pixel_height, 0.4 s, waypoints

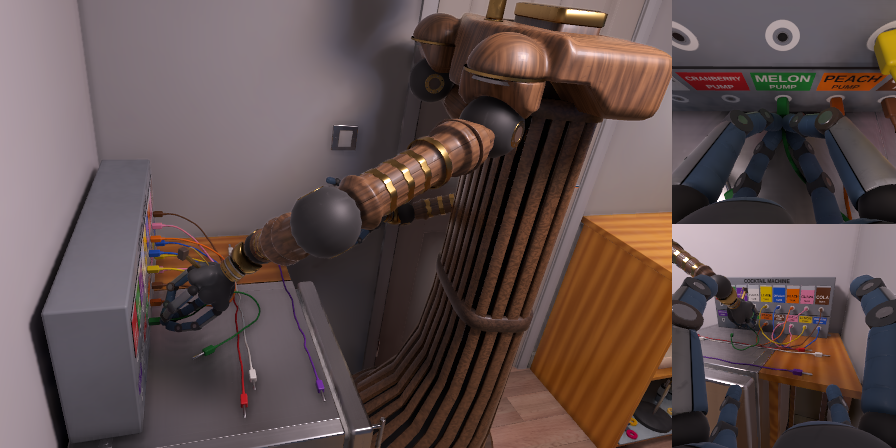R 69 654 1360, -84 -17 -51, -48 68 56, 195, tips 0 -110 179, 109 0 179, 0 109 179, -109 0 179. L -322 751 912, -73 65 -21, -64 -54 55, 6, tips 0 10 176, 12 -3 177, 0 -16 179, -16 0 179. Base. Camera 810, 4 45 89, 100 -10 0

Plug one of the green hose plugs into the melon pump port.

R335213155500500500500t500500500i500500500m500500500r500500500 L176316059500500501537t500523505i522508502m501489500r489500500 B501500499
